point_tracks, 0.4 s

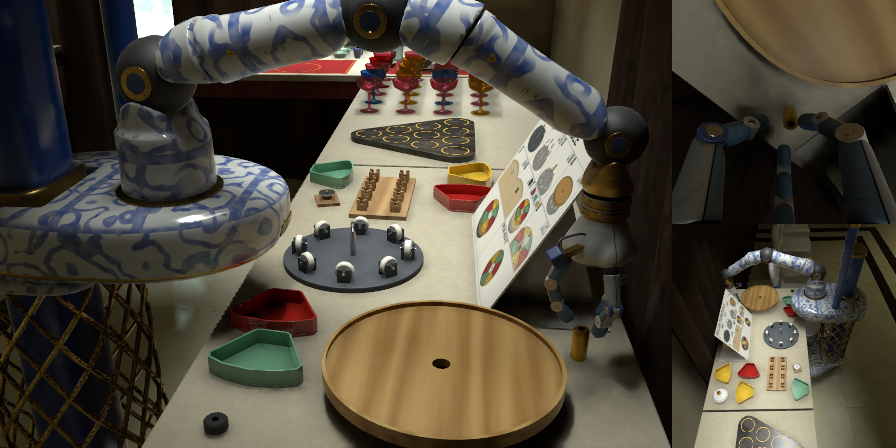R 343 125 965, 2 92 40, -11 -39 91, 40, tips 0 -28 146, 24 13 147, -24 14 147. Base. Camera 574, -2 -92 -39
0: (600.2, 234.4, 0.918)
1: (598.4, 326.8, 0.938)
2: (579.3, 304.2, 0.993)
3: (0.000, -0.028, 0.146)
4: (0.024, 0.013, 0.147)
5: (-0.024, 0.014, 0.147)
base: (0.000, 0.000, 0.000)

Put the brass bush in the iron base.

0: (600.2, 233.9, 0.920)
1: (599.0, 326.1, 0.940)
2: (579.9, 303.6, 0.995)
3: (0.000, -0.028, 0.147)
4: (0.024, 0.014, 0.147)
5: (-0.025, 0.014, 0.147)
